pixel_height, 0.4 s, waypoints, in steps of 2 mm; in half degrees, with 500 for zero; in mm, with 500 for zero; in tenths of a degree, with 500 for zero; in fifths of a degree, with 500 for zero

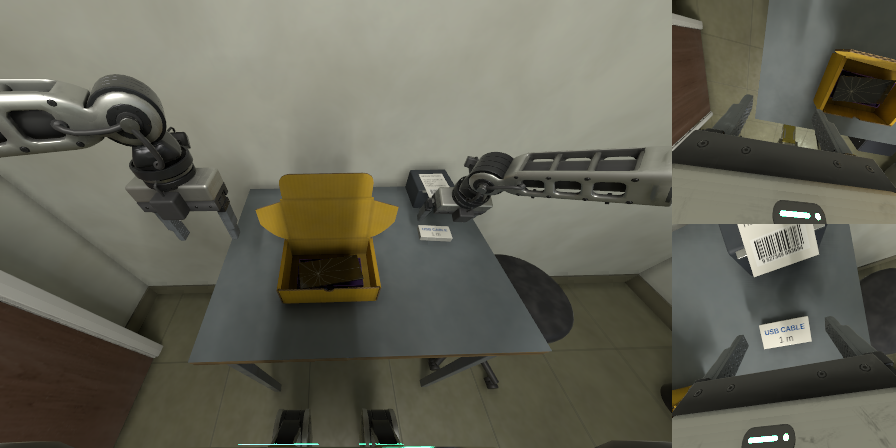R 289 437 419, 2 93 37, 100 -1 -4, 108. L -231 310 261, 0 100 -1, 100 0 3, 83. Base. Head 0 48. Camera 1309, 0 74 67, 100 0 0

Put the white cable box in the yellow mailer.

R441221428501504501500 L207231499 B500500500
